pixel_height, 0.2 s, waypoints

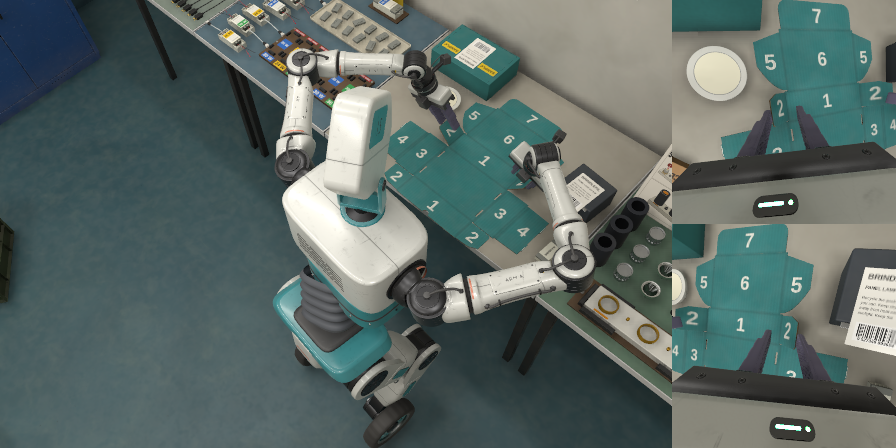R 390 1482 1005, 2 92 40, 63 30 -71, 47. L 203 1482 1215, 40 92 -2, 64 -29 -71, 46. Base. Camera 1556, -8 86 51, 100 9 0

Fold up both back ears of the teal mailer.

R513169079502495518499 L455126078482504500498 B500500500
